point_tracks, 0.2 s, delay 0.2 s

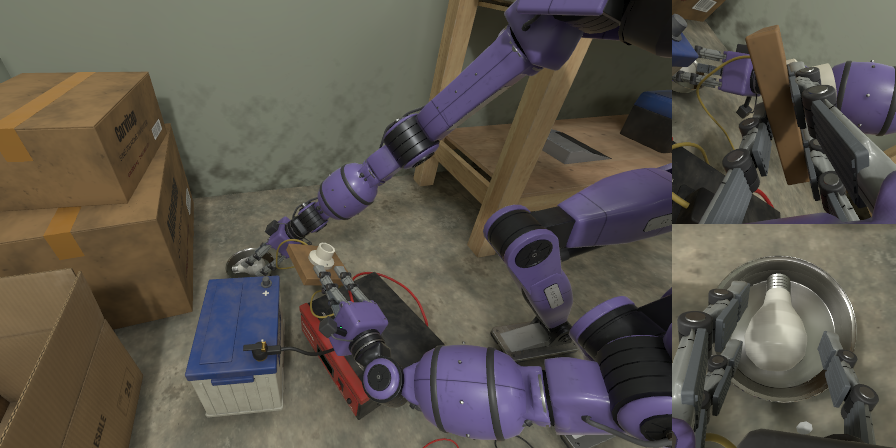R -243 107 1031, -73 51 46, 6 -62 78, 68. L -16 120 728, -41 -58 70, 40 -81 -43, 20. Camera 806, 3 -78 -63
0: (282.0, 238.8, 0.976)
1: (253.1, 267.9, 0.997)
2: (260.1, 247.9, 1.065)
10: (352.4, 320.8, 0.643)
11: (331.4, 270.9, 0.719)
12: (324.3, 284.3, 0.736)

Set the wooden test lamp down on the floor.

0: (281.3, 221.2, 0.932)
1: (250.6, 251.5, 0.953)
2: (260.7, 233.7, 1.025)
10: (352.4, 320.7, 0.643)
11: (329.7, 274.0, 0.723)
12: (326.1, 280.7, 0.732)
